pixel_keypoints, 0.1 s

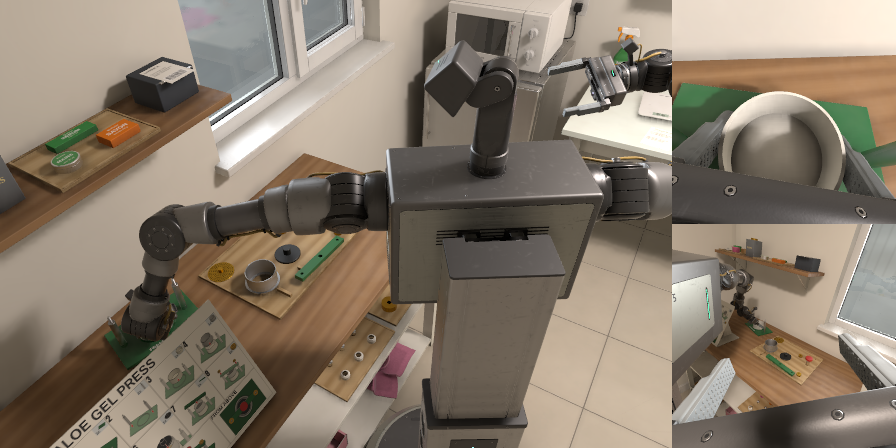R 514 -304 1188, -98 18 13, -10 -89 44, 110. L -515 260 1447, -39 11 91, 81 -43 40, 100. Base. Camera 1156, -7 -74 -66

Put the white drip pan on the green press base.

R777283500 L318643501337621502293656500 B500500500
